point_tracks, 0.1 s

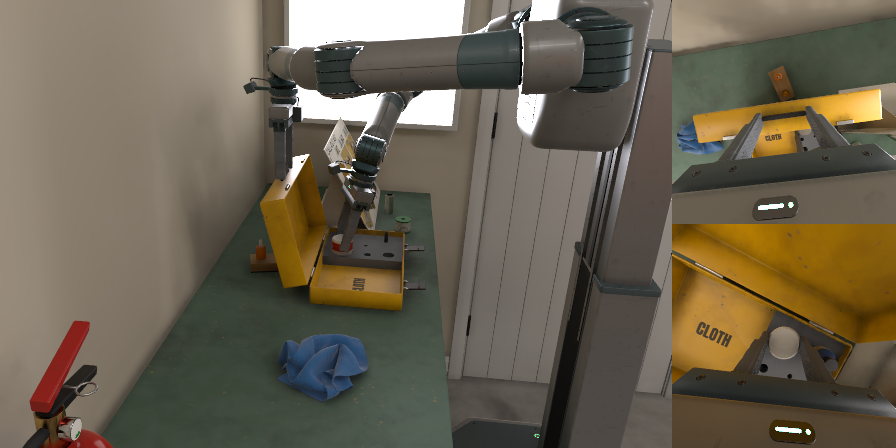R 16 47 1653, -28 91 32, -20 -38 90, 55. L -128 -137 1532, -2 92 38, 11 -38 92, 80. Base. Camera 738, 3 -92 -38
0: (353.9, 199.5, 1.615)
1: (344.0, 246.5, 1.619)
2: (338.0, 235.0, 1.687)
10: (282.9, 120.0, 1.486)
11: (287.0, 162.0, 1.578)
12: (279.3, 173.9, 1.486)
base: (0.000, 0.000, 0.000)

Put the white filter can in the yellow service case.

0: (354.1, 202.0, 1.618)
1: (344.0, 248.5, 1.625)
2: (338.6, 237.8, 1.688)
10: (283.1, 119.5, 1.485)
11: (286.6, 162.1, 1.572)
12: (279.6, 172.8, 1.490)
